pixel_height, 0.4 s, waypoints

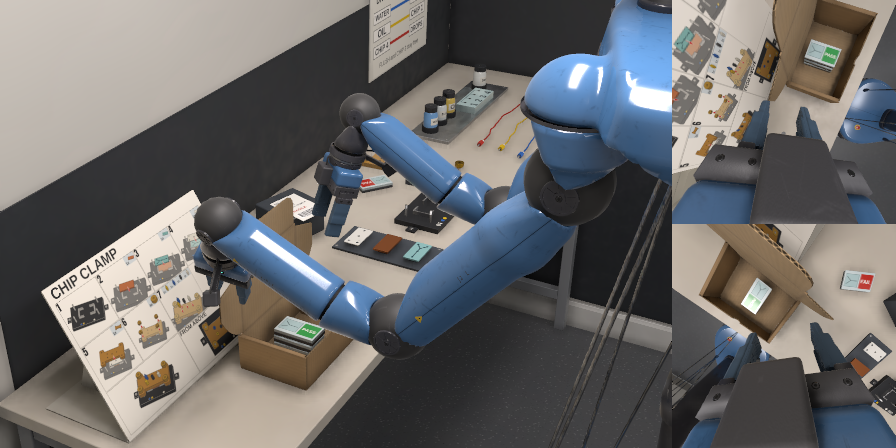R -25 927 1687, -29 96 -7, -31 -2 95, 72. L -189 937 1457, -1 87 49, 94 18 -30, 40. Base. Camera 1160, 0 48 87, 100 1 0

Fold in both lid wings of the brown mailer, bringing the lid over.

R316202235498438516500 L216286217499521495500 B500500500
